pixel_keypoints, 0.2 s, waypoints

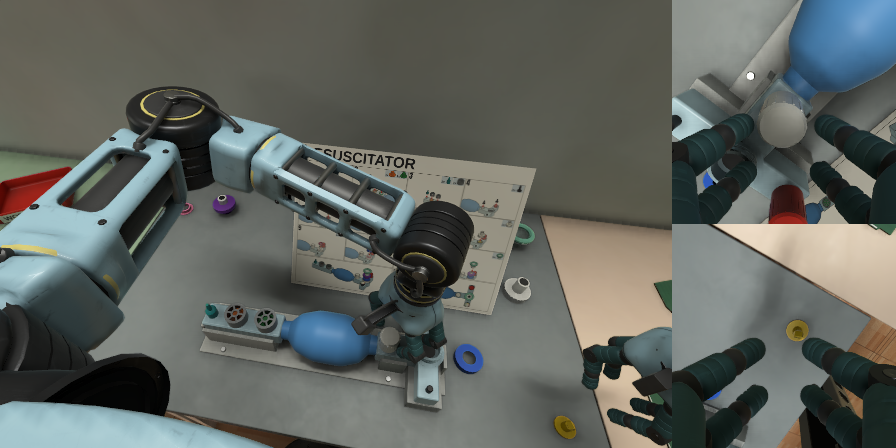R 355 213 410, 0 64 77, 32 73 -60, 23, tips 19 -20 131, 19 20 131, -19 20 131, -19 -20 131. L 100 162 500, 0 64 77, -51 -66 55, 39, tips 19 28 131, 19 -27 131, -19 -27 131, -19 27 131. Base. Camera 585, 0 -64 -77

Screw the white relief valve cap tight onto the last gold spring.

R855707500763722503794780497t500500500i500500500m500500500r500500500 L574596506551641489570663523t500489500i500511499m500510500r500490500 B500500500
